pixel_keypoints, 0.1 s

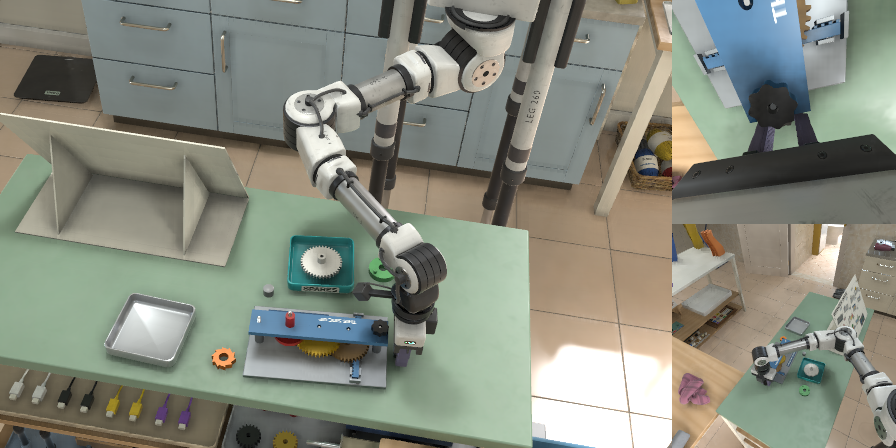R 115 223 1371, -7 69 72, 6 -72 69, 26. Base. Camera 2008, 6 -69 -72

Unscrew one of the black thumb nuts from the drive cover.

R574628502564712497564668505 B500500500
